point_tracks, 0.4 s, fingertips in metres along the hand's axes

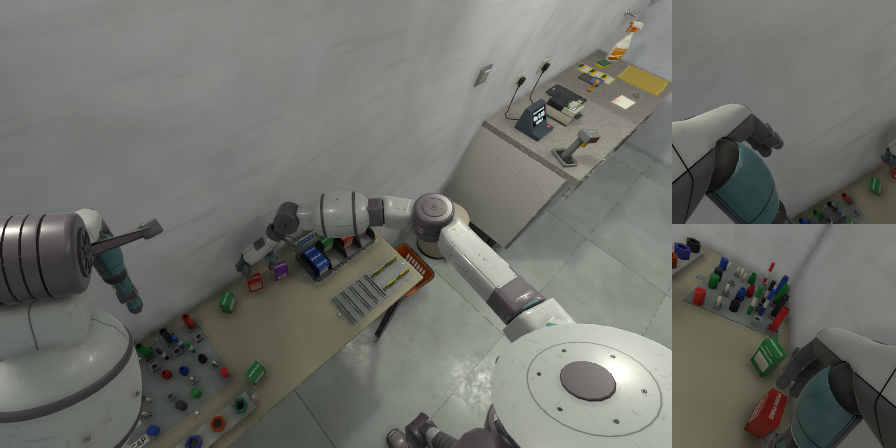R -270 162 1192, -10 60 80, -91 28 -32, 57, tips 22 19 154, 34 96 155, 9 97 154. L -356 75 544, -8 59 81, 63 66 -41, 119, tips 21 14 152, 30 -130 154, 6 -130 154. Base. Camera 1197, 8 -59 -81
0: (256.0, 250.6, 1.097)
1: (269.5, 265.1, 1.205)
2: (248.4, 272.1, 1.180)
3 thumb: (0.022, 0.019, 0.154)
4 index: (0.034, 0.096, 0.155)
5 middle: (0.009, 0.097, 0.154)
10: (75.1, 226.2, 0.448)
11: (131.6, 301.2, 0.516)
12: (100.8, 239.9, 0.573)
13 thumb: (0.021, 0.014, 0.152)
14 index: (0.030, -0.130, 0.154)
15 middle: (0.006, -0.130, 0.154)
base: (0.000, 0.000, 0.000)

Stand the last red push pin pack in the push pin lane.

0: (248.0, 254.9, 1.093)
1: (262.3, 269.0, 1.201)
2: (240.7, 275.6, 1.177)
3 thumb: (0.022, 0.018, 0.154)
10: (75.7, 226.1, 0.447)
11: (132.2, 301.1, 0.515)
12: (101.3, 239.7, 0.573)
